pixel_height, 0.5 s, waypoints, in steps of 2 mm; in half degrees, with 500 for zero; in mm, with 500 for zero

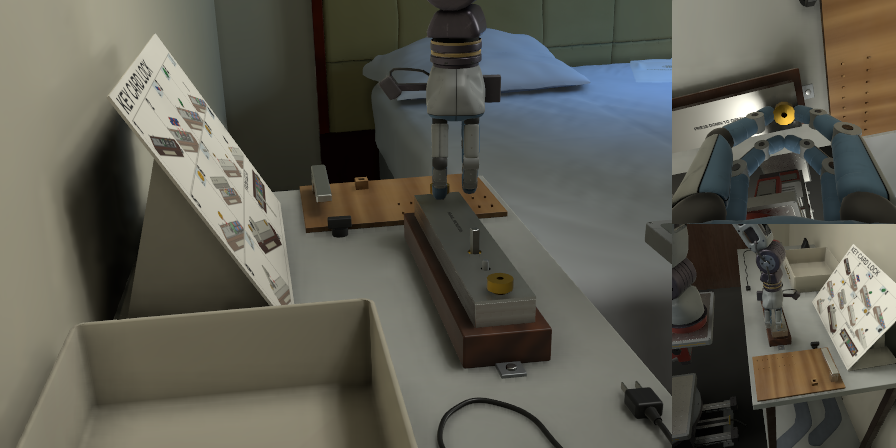R 131 323 968, -1 100 1, 12 -1 99, 18, tips 18 -16 147, 18 17 147, -18 6 143, -18 -6 143. Camera 1205, -2 36 93, 100 5 0

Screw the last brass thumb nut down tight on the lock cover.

R445187440500633500485t500511496i500482493m500496498r500504498
